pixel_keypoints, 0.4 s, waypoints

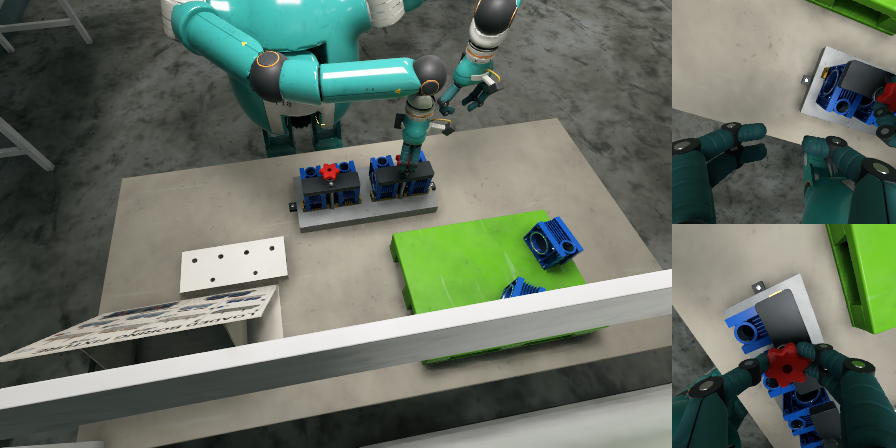R 177 -161 853, 2 50 86, -19 85 -49, 27, tips 0 -21 143, 12 21 145, -12 26 146. L 303 -281 852, 1 50 86, -91 37 -20, 33, tips 0 26 129, 12 -25 131, -12 -24 130. Base. Camera 822, -1 -50 -87

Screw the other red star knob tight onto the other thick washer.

R579348499575398491563406509t500522491i500485495m500476492 L636265500610334499630324501t500500500i500500500m500500501 B500500500
